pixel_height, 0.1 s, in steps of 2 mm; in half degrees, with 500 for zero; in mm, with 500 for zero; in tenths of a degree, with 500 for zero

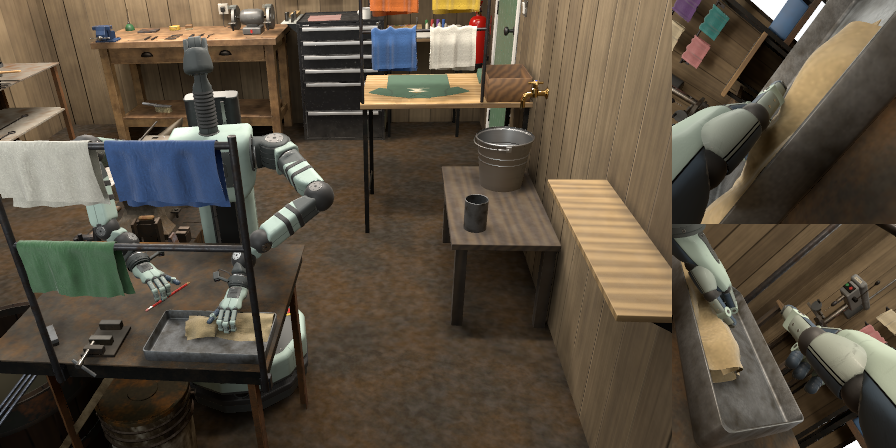R -517 925 1312, 29 89 -35, 56 -46 -69, 0, tips 54 80 67, 19 67 88, 4 71 93, -11 66 89. L -338 1005 1275, -5 94 -33, 14 33 93, 0, tips 54 -81 67, 19 -70 89, 4 -71 93, -11 -66 89. Base. Camera 1724, -2 47 88, 100 4 0

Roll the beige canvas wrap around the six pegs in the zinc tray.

R163299400t500500499i500500500m500500500r500500500 L229328359500500500500t500500501i500502500m500500500r500500500 B500500500
